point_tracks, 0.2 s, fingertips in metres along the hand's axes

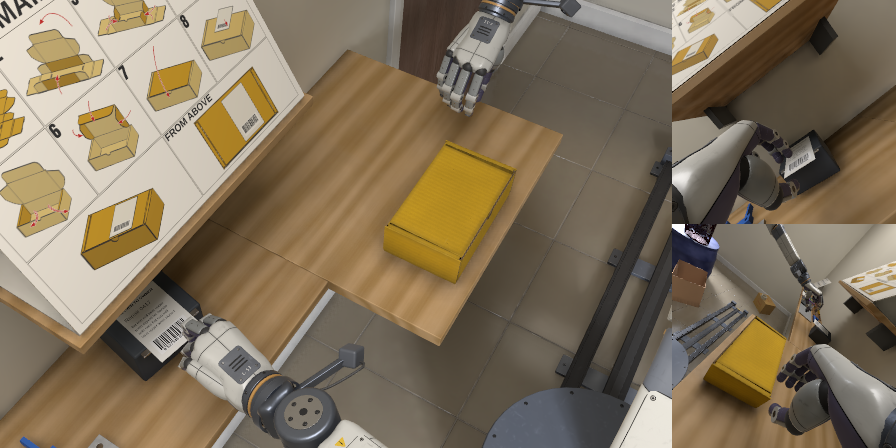R 225 -203 1224, -9 72 69, -53 55 -64, 30, tips 15 25 124, 22 70 125, 4 70 125, -12 70 122, -27 72 109. L -163 165 969, -43 16 89, 60 79 14, 30, tips 15 -25 124, 24 -69 125, 6 -70 125, -10 -40 66, -22 -39 59. Base. Camera 1809, 0 -61 -79
0: (488.1, 35.5, 1.141)
1: (477.1, 93.5, 1.240)
2: (464.6, 107.0, 1.208)
3 thumb: (0.015, 0.025, 0.124)
4 index: (0.022, 0.070, 0.125)
5 middle: (0.004, 0.070, 0.125)
6 ring: (-0.012, 0.070, 0.122)
7 little: (-0.027, 0.072, 0.109)
10: (239.9, 347.7, 0.863)
11: (222.5, 363.5, 0.973)
12: (199.1, 334.6, 0.966)
13 thumb: (0.015, -0.025, 0.124)
14 index: (0.024, -0.069, 0.125)
15 middle: (0.006, -0.070, 0.125)
16 ring: (-0.010, -0.040, 0.066)
17 little: (-0.022, -0.039, 0.059)
base: (0.000, 0.000, 0.000)

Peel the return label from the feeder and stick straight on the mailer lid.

0: (488.4, 35.5, 1.140)
1: (477.4, 93.4, 1.240)
2: (464.8, 106.9, 1.207)
10: (247.1, 366.8, 0.878)
11: (218.4, 369.6, 0.987)
12: (197.2, 341.1, 0.972)
14 index: (0.024, -0.069, 0.126)
17 little: (-0.021, -0.039, 0.059)
